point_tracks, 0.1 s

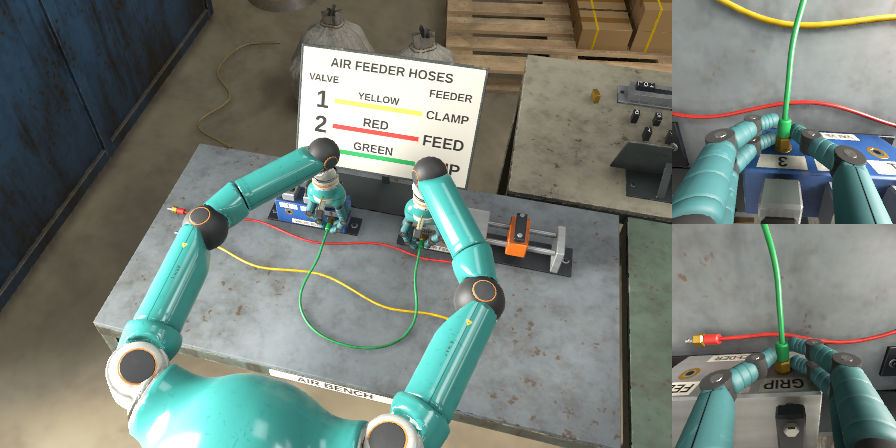R 203 42 1506, 3 63 78, -97 -19 18, 11, tips 0 -16 145, 12 12 146, -12 13 146. L -17 1 1553, 4 65 75, -97 -17 20, 11, tips 0 14 144, 12 -13 146, -12 -15 147. Base. Camera 1246, -4 -64 -77
0: (424.3, 207.9, 1.413)
1: (426.7, 241.9, 1.503)
2: (413.7, 239.4, 1.509)
3: (0.000, -0.016, 0.145)
4: (0.012, 0.012, 0.146)
5: (-0.012, 0.013, 0.146)
10: (325.3, 189.6, 1.462)
11: (321.9, 222.4, 1.556)
12: (334.1, 224.6, 1.550)
13: (0.000, 0.014, 0.144)
14: (0.012, -0.013, 0.146)
15: (-0.012, -0.015, 0.147)
base: (0.000, 0.000, 0.000)

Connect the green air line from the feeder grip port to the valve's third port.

0: (424.2, 208.2, 1.413)
1: (427.4, 242.4, 1.502)
2: (412.8, 239.6, 1.509)
3: (0.000, -0.018, 0.144)
4: (0.012, 0.015, 0.146)
5: (-0.012, 0.017, 0.146)
10: (325.3, 190.1, 1.462)
11: (321.3, 223.0, 1.556)
12: (334.7, 225.3, 1.549)
13: (0.000, 0.016, 0.144)
14: (0.012, -0.016, 0.146)
15: (-0.012, -0.017, 0.147)
